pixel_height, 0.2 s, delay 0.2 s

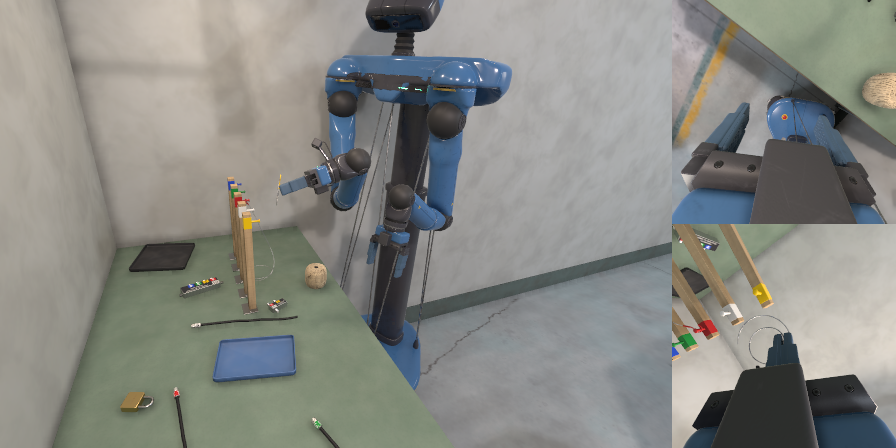R -125 307 882, -90 31 -31, 22 -29 -93, 2. L 177 551 905, -15 98 -16, -73 0 68, 94. Base. Camera 700, 2 42 91, 100 -5 0

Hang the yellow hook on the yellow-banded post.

R277225291522486518498 L383265149 B500500500
